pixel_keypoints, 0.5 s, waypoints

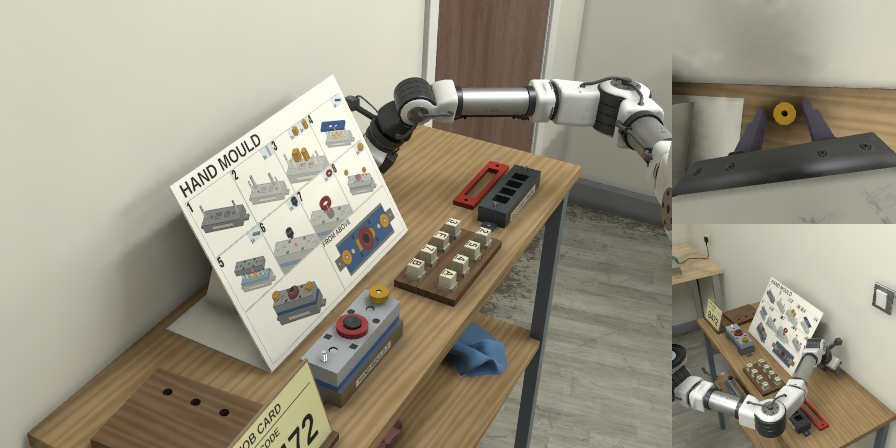R 12 -78 1717, -55 60 58, 27 -53 80, 50. Camera 894, -1 -84 -55

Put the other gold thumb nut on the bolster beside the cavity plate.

R543374499504441512507433488
